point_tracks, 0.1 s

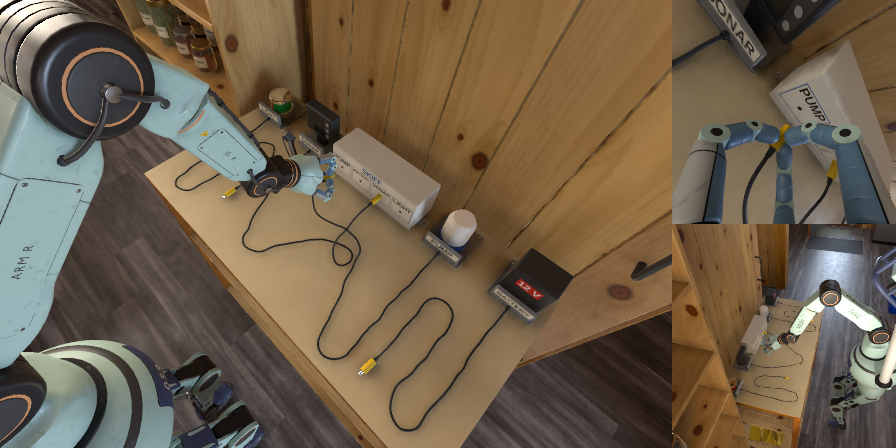R -17 -119 854, 53 -9 84, 84 20 -51, 10, tips 0 -14 132, 9 5 132, -12 8 132. Base. Camera 1553, 1 -53 -85
0: (298.2, 173.3, 0.753)
1: (323.3, 174.2, 0.861)
2: (333.3, 175.8, 0.846)
3: (0.000, -0.014, 0.132)
4: (0.009, 0.005, 0.132)
5: (-0.012, 0.008, 0.132)
base: (0.000, 0.000, 0.000)

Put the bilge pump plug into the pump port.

0: (300.7, 172.7, 0.760)
1: (327.0, 173.5, 0.866)
2: (333.6, 174.6, 0.856)
3: (0.000, -0.004, 0.125)
4: (0.007, 0.004, 0.132)
5: (-0.002, -0.004, 0.121)
